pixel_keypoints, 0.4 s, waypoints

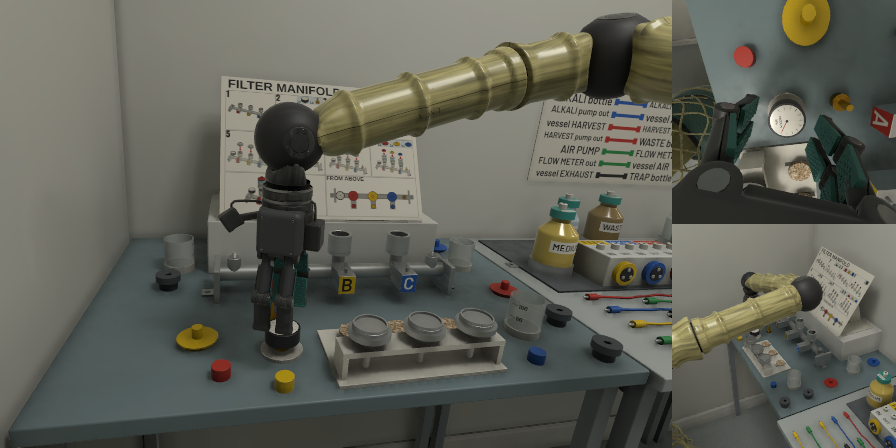R -75 115 591, -8 95 29, 16 -28 95, 68. Camera 362, 8 -95 -29

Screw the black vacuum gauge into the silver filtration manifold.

R451531522
